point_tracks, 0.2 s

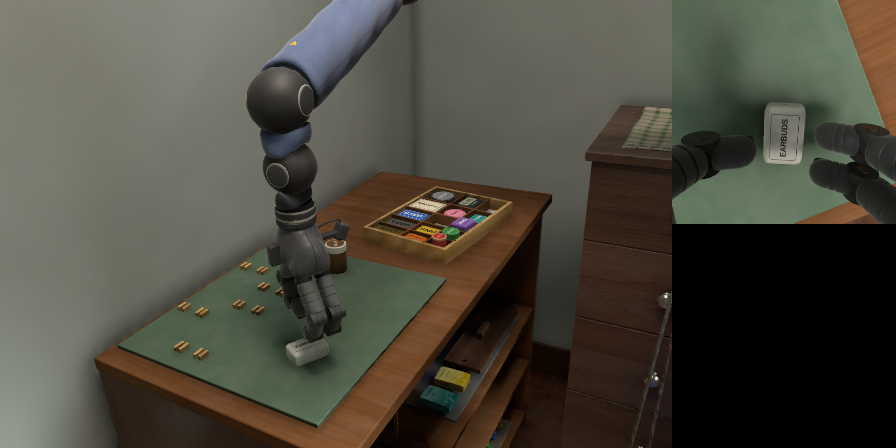R -43 159 960, 8 91 41, 47 33 -82, 40, tips 0 -32 158, 15 31 160, -15 31 160. Camera 597, -7 -91 -40
0: (299.9, 256.0, 0.910)
1: (299.9, 314.2, 0.984)
2: (316.2, 331.9, 0.935)
3: (0.000, -0.032, 0.158)
4: (0.015, 0.031, 0.160)
5: (-0.015, 0.031, 0.160)

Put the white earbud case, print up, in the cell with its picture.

0: (299.8, 260.0, 0.912)
1: (299.1, 318.0, 0.985)
2: (315.4, 335.8, 0.936)
